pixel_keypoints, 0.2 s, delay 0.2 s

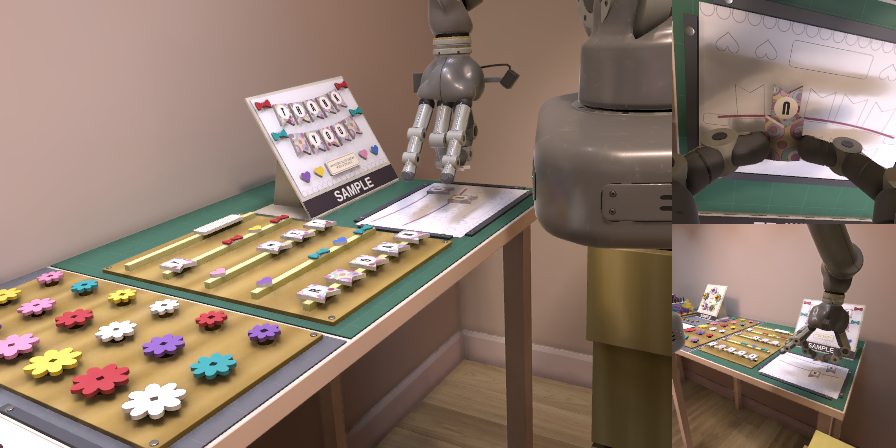R 191 -93 1145, 5 98 22, -48 21 -85, 21, tips 0 -24 158, 30 115 165, 0 21 159, -30 117 163. Camera 321, -9 -95 -30

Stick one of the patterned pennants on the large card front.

R630328526632434519628438531t500502499i500501498m500497499r500494504
